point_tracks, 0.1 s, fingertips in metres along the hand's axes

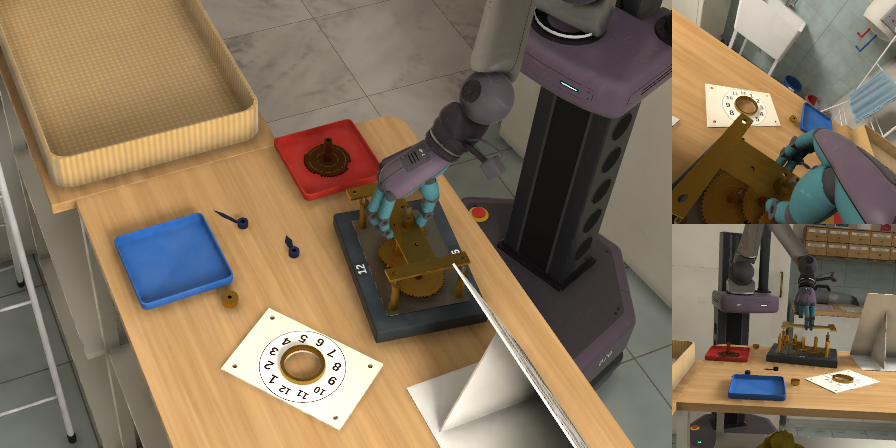R 100 0 1670, -3 69 72, -95 20 -24, 37, tips 15 19 124, 24 71 125, 7 72 125, -10 42 56, -22 42 51. Camera 1363, 4 -67 -74
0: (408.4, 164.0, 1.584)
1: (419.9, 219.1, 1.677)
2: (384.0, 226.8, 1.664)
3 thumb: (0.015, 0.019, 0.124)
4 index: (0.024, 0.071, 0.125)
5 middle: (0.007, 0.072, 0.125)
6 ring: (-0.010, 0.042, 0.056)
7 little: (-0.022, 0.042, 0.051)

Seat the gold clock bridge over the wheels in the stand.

0: (416.8, 160.2, 1.598)
1: (423.9, 216.1, 1.689)
2: (396.9, 220.8, 1.681)
3 thumb: (0.018, 0.048, 0.116)
4 index: (0.022, 0.058, 0.122)
5 middle: (0.006, 0.057, 0.120)
6 ring: (-0.011, 0.042, 0.056)
7 little: (-0.021, 0.041, 0.051)
